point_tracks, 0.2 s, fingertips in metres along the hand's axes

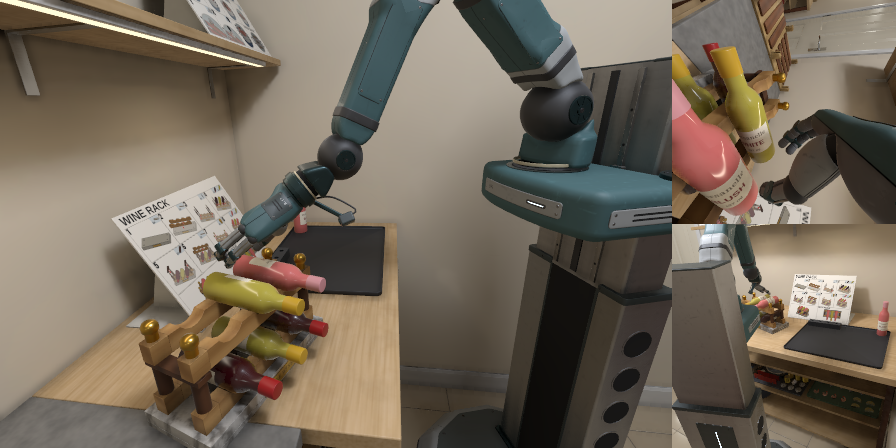R -162 50 591, -56 57 60, -56 28 -78, 54, tips 15 12 124, 21 81 125, 4 81 125. Base. Camera 462, -4 -94 -34
0: (273.5, 211.2, 0.518)
1: (258.3, 244.4, 0.620)
2: (226.1, 259.0, 0.562)
3 thumb: (0.015, 0.012, 0.124)
4 index: (0.021, 0.081, 0.125)
5 middle: (0.004, 0.081, 0.125)
base: (0.000, 0.000, 0.000)

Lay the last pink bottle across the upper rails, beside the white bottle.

0: (273.0, 200.9, 0.554)
1: (265.0, 237.8, 0.655)
2: (231.4, 247.1, 0.602)
5 middle: (0.005, 0.081, 0.125)
base: (0.000, 0.000, 0.001)
